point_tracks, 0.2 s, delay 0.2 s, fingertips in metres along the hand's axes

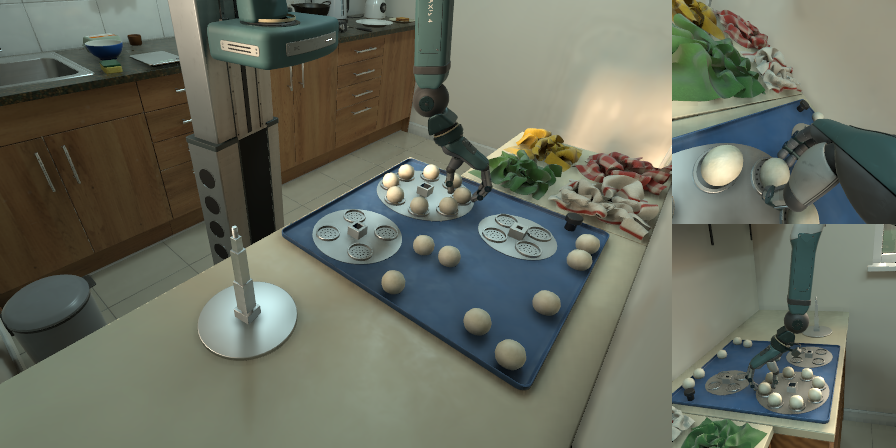R 306 -77 907, -3 81 59, 90 28 -34, 41, tips 15 19 124, 21 75 125, 4 74 125. Base. Camera 494, 3 -81 -59
0: (475.0, 144.2, 0.837)
1: (449.9, 187.7, 0.917)
2: (475.6, 193.9, 0.897)
3 thumb: (0.015, 0.019, 0.124)
4 index: (0.021, 0.075, 0.125)
5 middle: (0.004, 0.074, 0.125)
base: (0.000, 0.000, 0.000)

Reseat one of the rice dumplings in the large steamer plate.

0: (474.3, 145.2, 0.839)
1: (451.3, 189.0, 0.918)
2: (473.2, 194.3, 0.901)
3 thumb: (0.015, 0.021, 0.124)
4 index: (0.021, 0.071, 0.125)
5 middle: (0.004, 0.067, 0.125)
